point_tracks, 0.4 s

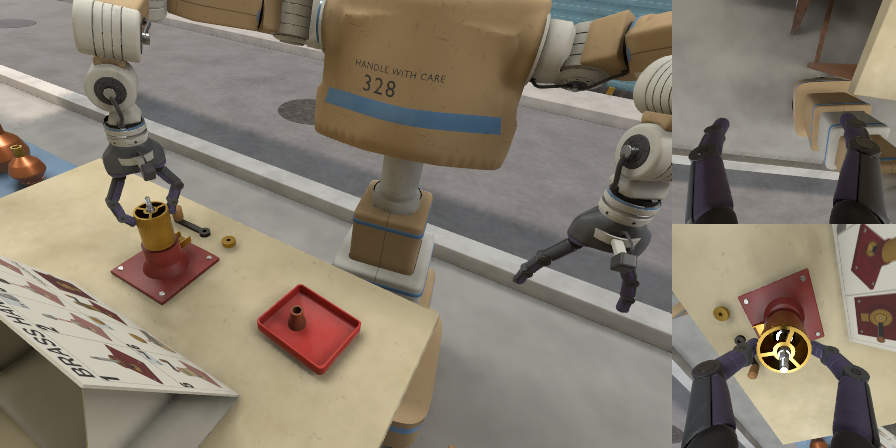R -342 -20 692, -6 79 61, -80 33 -50, 52, tips 0 -34 146, 0 34 146. L 365 103 580, -6 79 61, -94 -25 23, 126, tips 0 75 146, 0 -74 147. Base. Camera 1368, 6 -79 -61
0: (132.9, 153.6, 0.619)
1: (170.2, 206.1, 0.710)
2: (129.5, 218.3, 0.674)
3: (0.000, -0.034, 0.146)
4: (0.000, 0.034, 0.146)
10: (610.1, 229.0, 0.507)
11: (520.7, 275.8, 0.597)
12: (622.9, 303.4, 0.564)
13: (0.000, 0.075, 0.146)
14: (0.000, -0.074, 0.147)
base: (0.000, 0.000, 0.000)

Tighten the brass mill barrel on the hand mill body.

0: (132.5, 153.2, 0.618)
1: (169.9, 205.0, 0.712)
2: (129.2, 219.0, 0.672)
3: (0.000, -0.037, 0.146)
4: (0.000, 0.036, 0.146)
10: (610.1, 228.9, 0.507)
11: (520.8, 275.7, 0.597)
12: (623.0, 303.3, 0.564)
